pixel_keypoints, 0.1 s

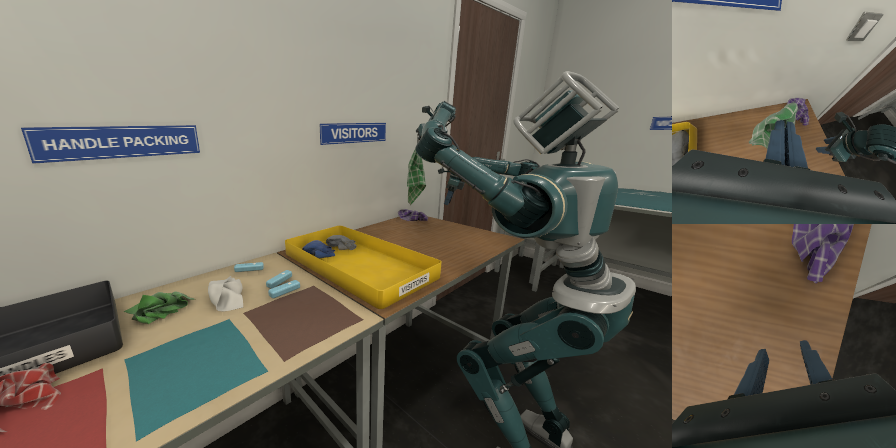R 562 -113 1523, -21 91 37, 49 -23 84, 45. L 376 -342 1322, -15 37 92, 98 -9 19, 2. Base. Camera 1287, -2 -95 -30

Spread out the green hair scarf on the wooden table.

R620429496610465487610461499 L597356496589384497581384495
